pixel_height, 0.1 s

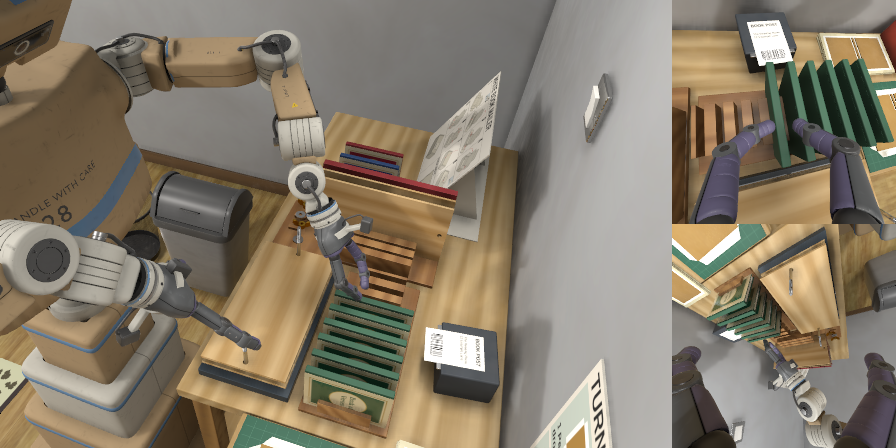R -137 625 465, 46 78 43, -69 0 73, 126, tips 0 -97 131, 0 96 132. L 94 758 611, 47 79 -39, -41 -19 -89, 20, tips 0 18 146, 0 -18 147. Base. Camera 914, 4 69 72, 100 -6 0

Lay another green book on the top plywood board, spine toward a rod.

R218301289t500500499i500500500 L362290148500500500501i500500500
